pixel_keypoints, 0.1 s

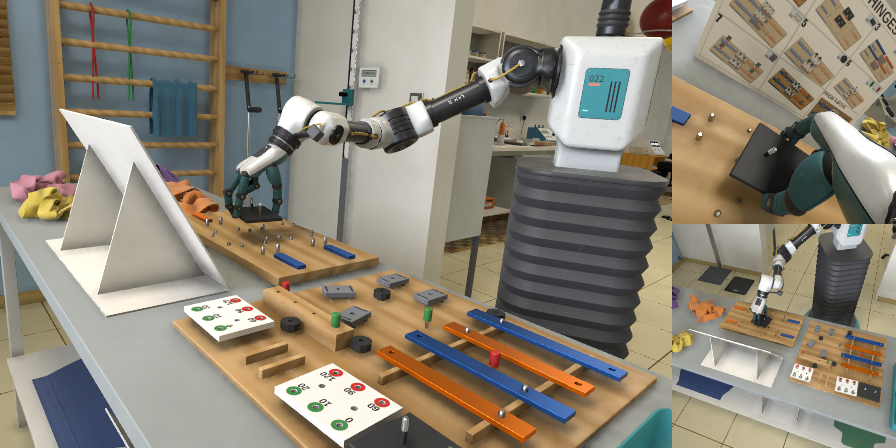R -167 -31 1038, -6 97 25, -86 7 -50, 75, tips 14 4 125, 23 96 127, 7 94 125, -10 43 56, -22 42 51. Base. Camera 315, 7 -97 -24

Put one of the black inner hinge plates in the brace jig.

R409397495423480495389484493t500517500i500498501m500488500r500500500l500500500 B500500500
